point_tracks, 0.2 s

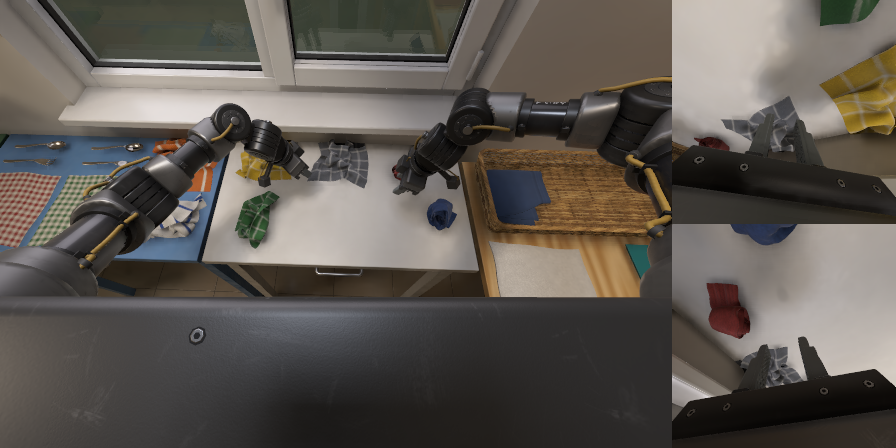R 176 -113 753, -19 21 96, -30 92 -26, 40. L -97 -163 820, 34 13 93, -65 -68 33, 28. Base. Head 0 64. Camera 1539, 0 -43 -90
0: (420.2, 164.1, 0.638)
1: (401.4, 172.6, 0.761)
2: (396.3, 191.7, 0.745)
10: (282.0, 154.0, 0.708)
11: (297.8, 163.9, 0.828)
12: (307.6, 173.8, 0.812)
base: (0.000, 0.000, 0.000)
head: (0.001, 1.121)

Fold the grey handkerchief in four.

0: (412.2, 162.9, 0.647)
1: (396.2, 171.5, 0.770)
2: (388.0, 188.4, 0.755)
10: (283.1, 153.6, 0.710)
11: (298.2, 163.9, 0.830)
12: (307.9, 173.9, 0.814)
